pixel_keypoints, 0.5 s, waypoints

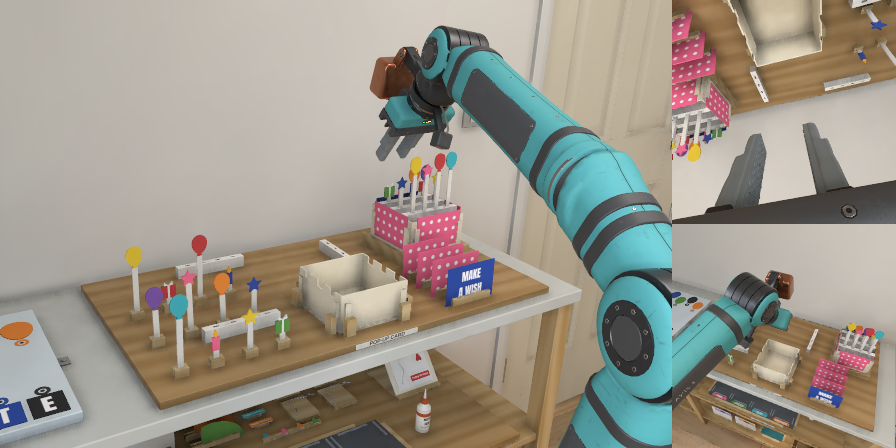R 98 -126 1229, -35 54 76, -85 16 -51, 34. Base. Camera 654, 4 -94 -35

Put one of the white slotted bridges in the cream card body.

R537391674535464645513470649 B500500500
